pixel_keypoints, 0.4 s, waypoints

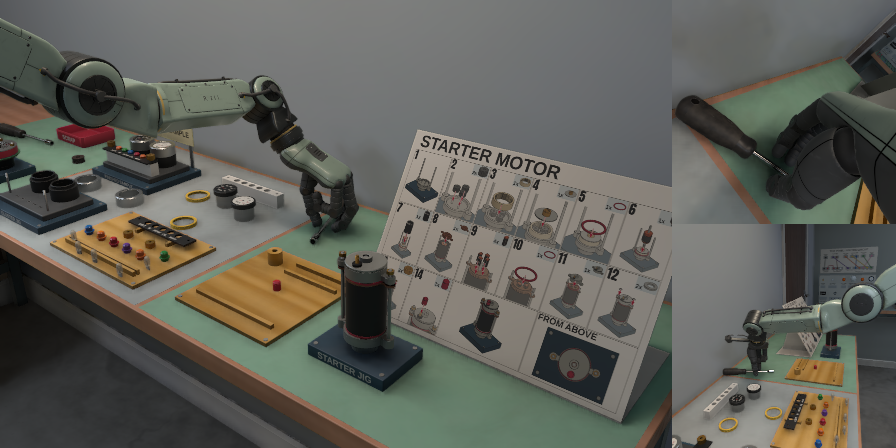R -16 -8 1340, 0 90 43, 94 14 -30, 23, tips 20 35 149, 31 77 150, 8 77 150, -14 48 80. Base. Camera 580, -1 -91 -42

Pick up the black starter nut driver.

R489406500481491499499496500t499501500i500500500m500500500r500500500 B500500500
